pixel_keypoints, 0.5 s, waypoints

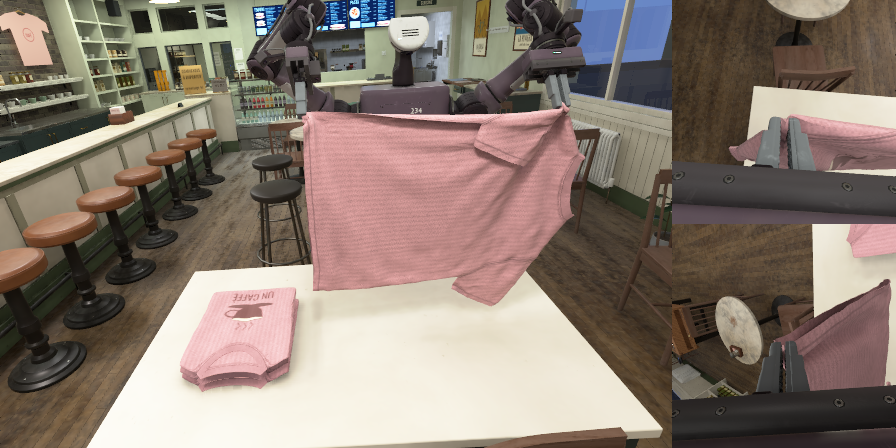R -74 -241 818, 6 97 -24, 4 23 97, 3. L 481 -258 814, 6 97 -24, -100 7 3, 7. Base. Camera 752, -7 -91 -42

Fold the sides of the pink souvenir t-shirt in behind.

R462266463463334451465346460 L721256463725329455742327455 B500500500
